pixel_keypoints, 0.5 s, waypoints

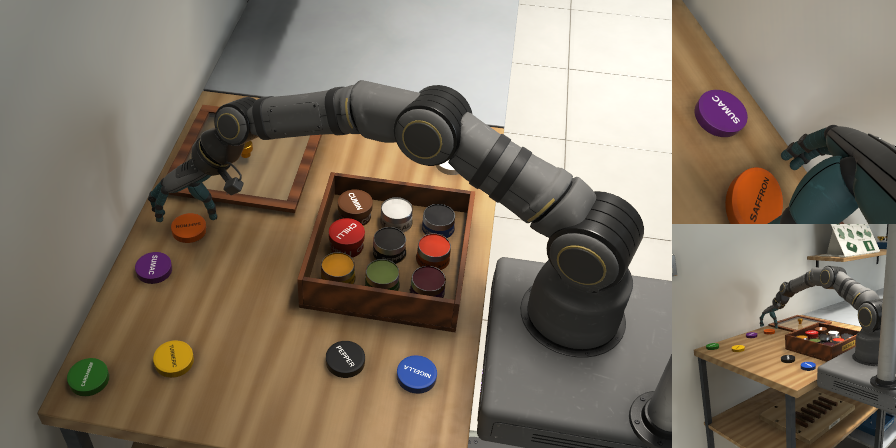R -248 -16 1453, 1 70 72, -100 -1 2, 75, tips 13 -4 104, 18 84 105, 3 83 105. Base. Camera 1887, -1 -70 -72

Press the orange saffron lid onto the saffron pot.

R340409504380491504320489504t500500500i500500500m500500500 B500500500
